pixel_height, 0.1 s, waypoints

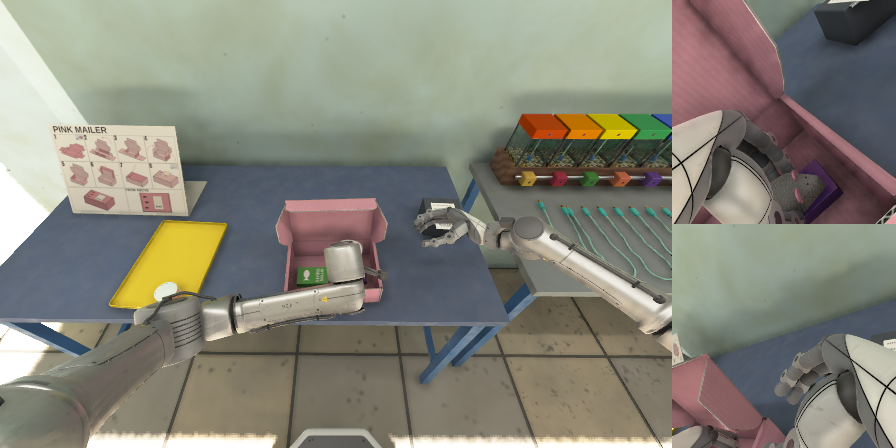R 227 563 475, -90 42 -10, -9 4 100, 48, tips 13 19 134, 25 83 135, 7 83 135, -11 84 131. L 45 688 435, -1 100 0, -14 0 -99, 32, tips 14 -25 134, 25 -73 135, 6 -75 135, -11 -68 131. Base. Head 0 48. Camera 729, 0 74 67, 100 0 0

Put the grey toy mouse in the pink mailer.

R422231166500500500499t500500500i500500500m500500500r500500500 L350270042500501499486t501487497i499507499m501505499r500499500 B500501500 E501500
